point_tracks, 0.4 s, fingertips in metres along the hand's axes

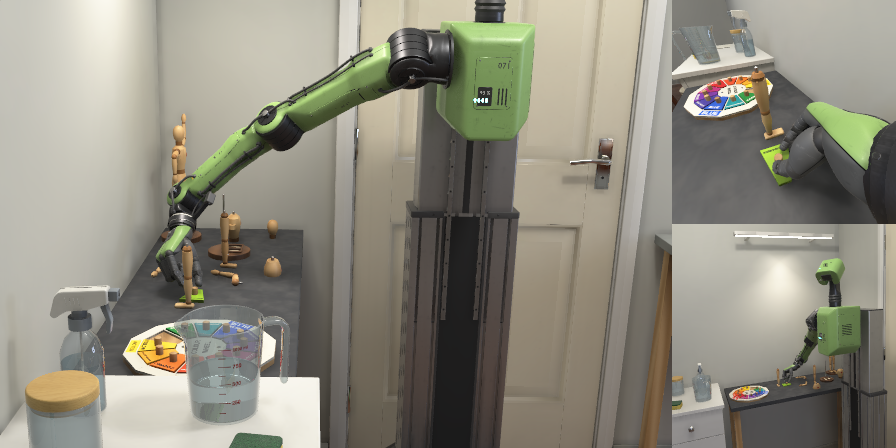R -322 131 1848, 45 88 -12, -62 22 -76, 9, tips 15 29 125, 15 63 126, 7 43 74, -10 40 66. Base. Camera 651, 2 -96 -26
0: (167.2, 234.2, 1.862)
1: (195.2, 280.3, 1.859)
2: (185.3, 283.8, 1.837)
3 thumb: (0.015, 0.029, 0.125)
4 index: (0.015, 0.063, 0.126)
5 middle: (0.007, 0.043, 0.074)
6 ring: (-0.010, 0.040, 0.066)
base: (0.000, 0.000, 0.000)

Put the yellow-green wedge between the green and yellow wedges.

0: (168.9, 237.9, 1.861)
1: (195.0, 284.8, 1.855)
2: (188.3, 287.3, 1.840)
3 thumb: (0.015, 0.033, 0.124)
4 index: (0.017, 0.054, 0.126)
5 middle: (0.006, 0.043, 0.073)
